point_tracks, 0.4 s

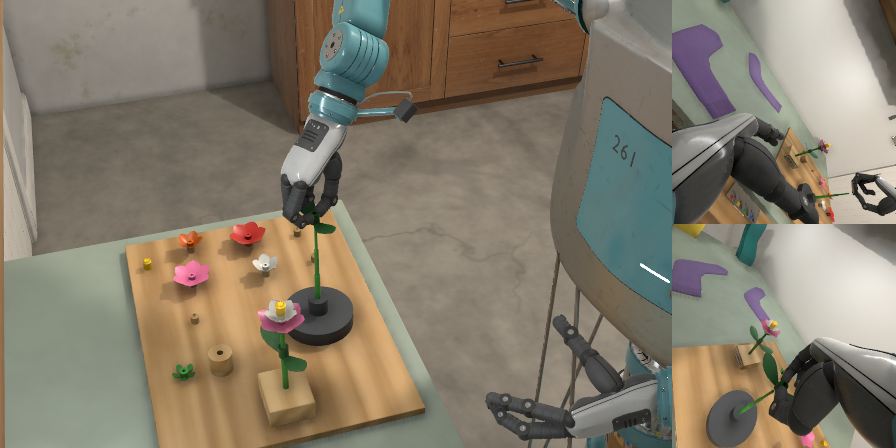R -31 -3 1195, 1 82 57, -65 44 -62, 1, tips 17 34 106, 18 57 108, 7 44 67. L 215 155 1007, -68 -46 57, 67 -70 24, 96, tips 15 12 123, 21 -106 124, 4 -106 125. Camera 924, -1 -79 -62
0: (308.8, 140.8, 1.127)
1: (316.9, 217.1, 1.201)
2: (306.1, 224.2, 1.188)
3: (0.017, 0.034, 0.106)
4: (0.018, 0.057, 0.108)
5: (0.007, 0.044, 0.067)
10: (622.6, 426.1, 0.939)
11: (561.1, 324.5, 1.021)
12: (496.3, 402.0, 0.993)
13: (0.015, 0.012, 0.123)
14: (0.021, -0.106, 0.124)
15: (0.004, -0.106, 0.125)

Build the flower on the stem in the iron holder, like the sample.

0: (309.1, 146.0, 1.133)
1: (316.9, 222.5, 1.206)
2: (306.9, 229.1, 1.193)
3: (0.017, 0.035, 0.105)
4: (0.019, 0.054, 0.106)
10: (622.5, 425.8, 0.939)
11: (561.1, 324.3, 1.021)
12: (496.2, 401.7, 0.993)
